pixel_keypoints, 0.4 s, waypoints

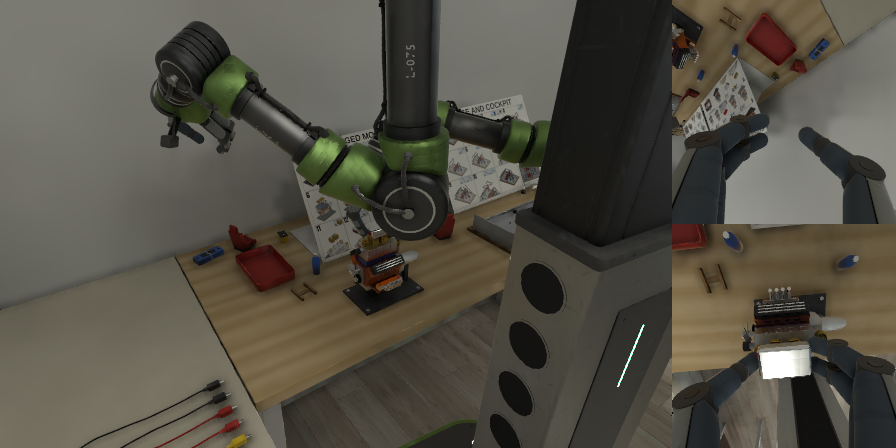R 83 3 920, 7 87 48, 85 -30 44, 46, tips 0 -31 144, 12 32 146, -12 32 146. L -231 -155 810, 11 35 93, -96 -21 19, 30, tips 0 24 145, 12 -23 147, -12 -24 147. Base. Camera 1421, -3 -87 -50

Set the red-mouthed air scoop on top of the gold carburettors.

R537423499529508503548497496t500527492i500475493m500475493 L345313500361369501387376499t500499500i500500500m500500500
